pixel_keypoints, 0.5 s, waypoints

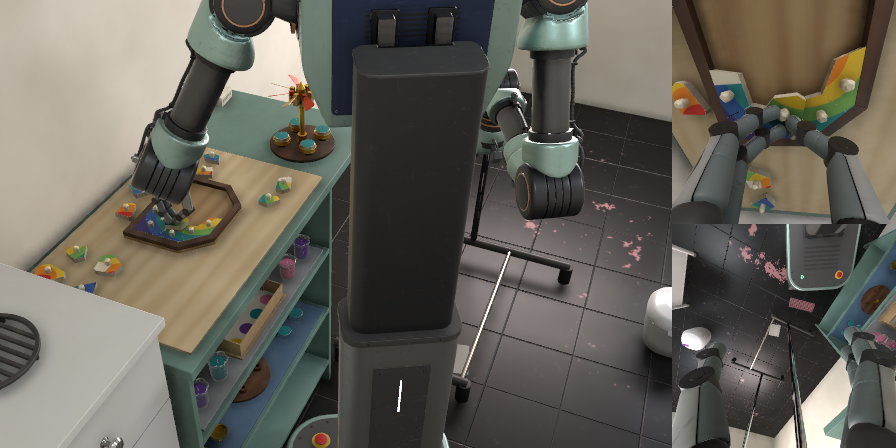R 315 -87 1675, -1 78 63, -99 6 -9, 126, tips 0 -75 146, 12 74 147, -12 74 147. L -366 -17 1752, -11 76 64, 86 39 -32, 2, tips 0 10 145, 12 -12 147, -12 -4 146. Base. Camera 1955, 1 -78 -63

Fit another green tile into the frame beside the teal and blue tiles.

R651368500 L337431504341497504335492503t500497499i500504498m500500500 B500500500
